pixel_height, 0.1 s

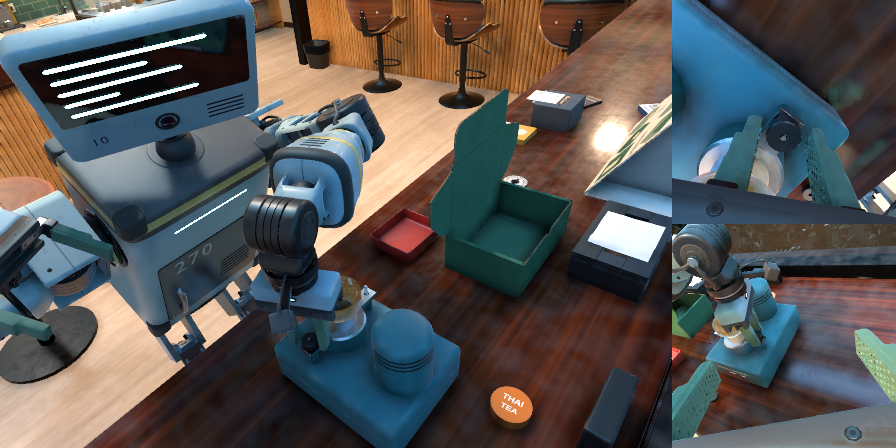R -347 328 365, 89 42 -15, -19 7 -98, 110. L -102 516 417, 0 100 0, -96 0 29, 36. Base. Camera 650, -7 60 80, 99 12 0

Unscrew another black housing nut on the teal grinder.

R072285322 L308337133500553500505 B500500500
